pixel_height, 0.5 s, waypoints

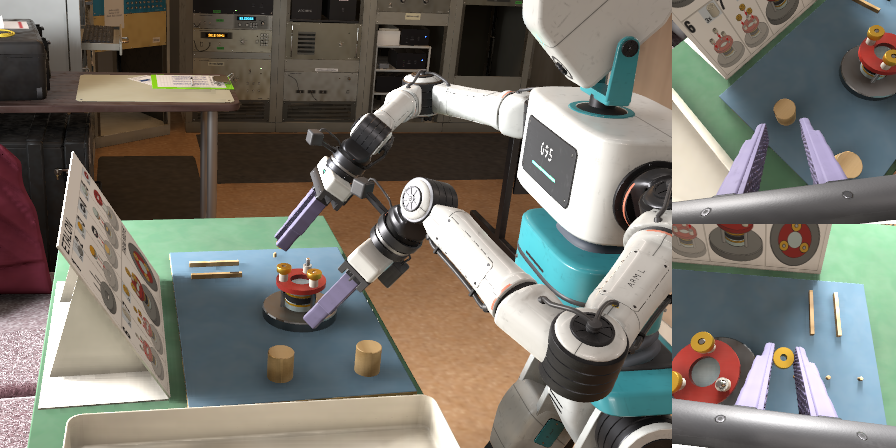R -55 648 1483, -57 81 -8, -13 0 99, 25. L 20 615 1145, -52 82 26, 45 0 89, 41. Base. Camera 766, 3 38 92, 100 -7 0

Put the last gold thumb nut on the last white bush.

R305239142500492500488 L321310151 B500500500
